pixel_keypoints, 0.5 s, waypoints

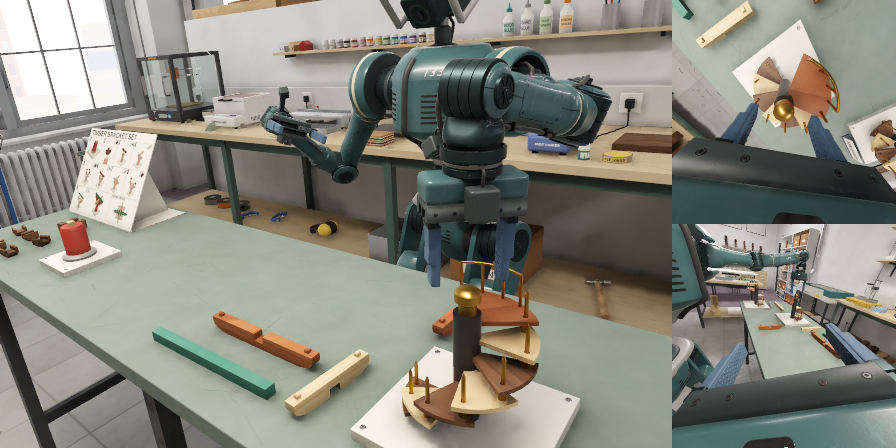R -85 -222 1243, 44 35 -83, -86 -12 -50, 110. L 155 56 591, 6 93 36, 99 -8 6, 70. Base. Camera 498, -8 -93 -35

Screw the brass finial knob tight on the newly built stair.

R448351500 L647332583669477569607482534 B500500500
